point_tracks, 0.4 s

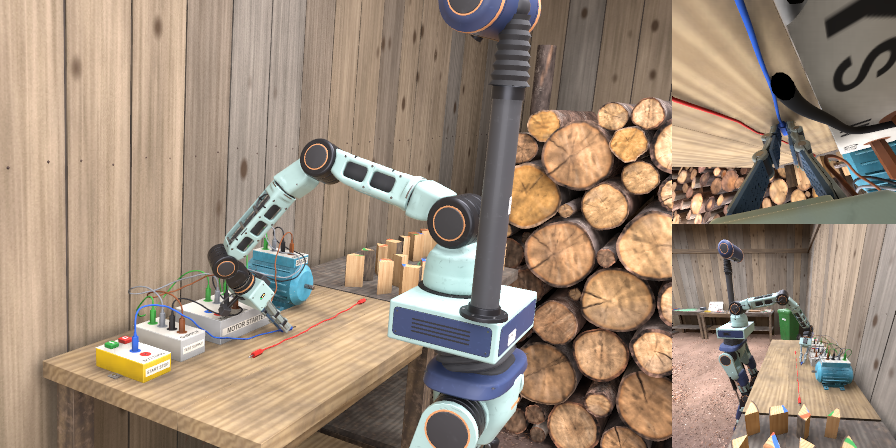R -146 269 1840, 46 64 62, -69 -18 70, 13. Base. Camera 646, 6 -98 -19
0: (256.9, 297.6, 1.766)
1: (284.5, 324.9, 1.829)
2: (276.8, 321.4, 1.852)
base: (0.000, 0.000, 0.000)

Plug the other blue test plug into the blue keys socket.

0: (259.2, 274.6, 1.768)
1: (283.6, 307.5, 1.820)
2: (278.3, 304.7, 1.840)
